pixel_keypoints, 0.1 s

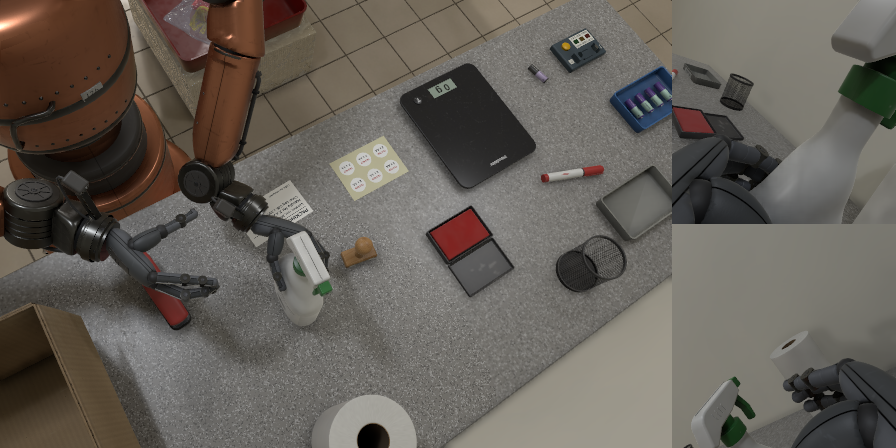R -178 33 731, 92 -24 31, 33 90 -29, 81, tips 13 -10 103, 18 89 104, 3 90 105, -11 90 102. L -54 86 864, 23 97 -7, -95 21 -22, 46, tips 11 -9 105, 17 -67 105, 3 -69 105, -11 -69 102. Camera 965, 14 -35 -93

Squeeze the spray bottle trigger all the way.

R281579508365491508385594508 L450455500448572501480564497t505459487i499522494m501513497r500506499
